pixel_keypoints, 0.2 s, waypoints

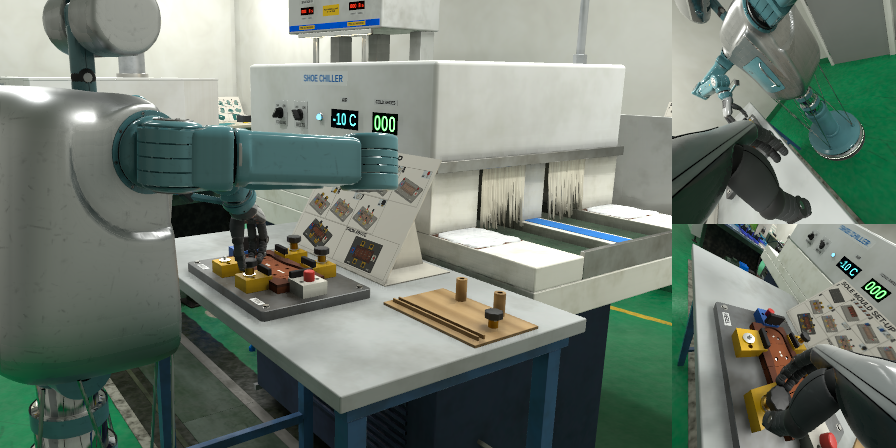R -174 72 1280, 0 98 22, 35 -20 92, 39, tips 15 19 124, 24 74 125, 7 74 125. L -500 -80 1614, -1 97 22, -40 -21 89, 64, tips 15 -7 124, 21 -87 126, 4 -86 125. Base. Camera 442, 1 -97 -23

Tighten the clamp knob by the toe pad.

R411464499414558500414546498t500500500i500500500m500500500 L300381500301447502305455497t500500500i500500500m500500500 B500500500
